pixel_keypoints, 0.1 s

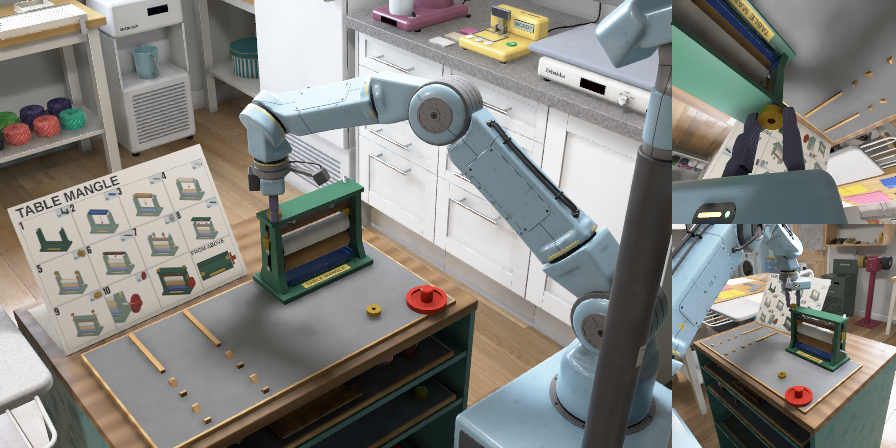R -115 -19 1559, 1 85 52, 9 52 -85, 26. Base. Camera 1005, -2 -85 -52

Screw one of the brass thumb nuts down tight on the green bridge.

R431397501438479494432487509 B500500500
